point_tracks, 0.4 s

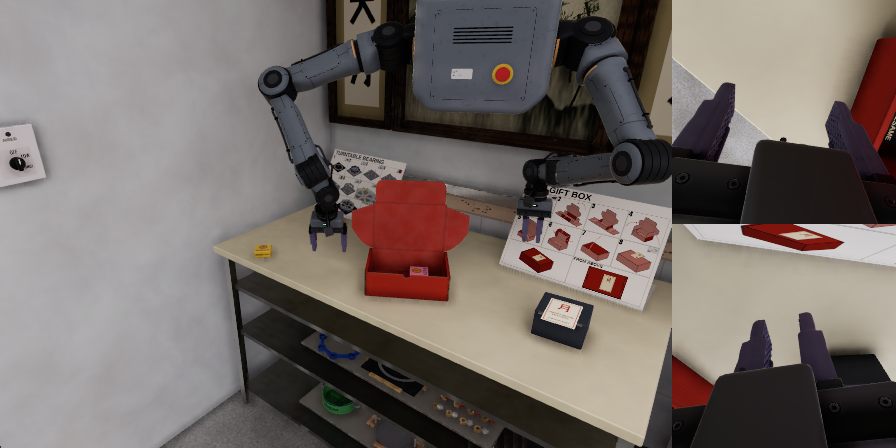R 605 42 1382, 2 96 28, 91 10 -40, 27. L -21 69 1394, 5 78 63, 99 2 -11, 83. Base. Camera 1533, -2 -92 -39
0: (534.3, 198.8, 1.348)
1: (522.1, 235.7, 1.392)
2: (538.6, 237.4, 1.372)
10: (326.0, 214.8, 1.319)
11: (344.8, 245.5, 1.388)
12: (312.2, 244.6, 1.400)
base: (0.000, 0.000, 0.000)

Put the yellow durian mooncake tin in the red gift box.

0: (534.4, 198.8, 1.348)
1: (522.2, 235.8, 1.391)
2: (538.7, 237.5, 1.372)
10: (301.3, 211.2, 1.381)
11: (319.7, 240.4, 1.455)
12: (288.3, 240.5, 1.458)
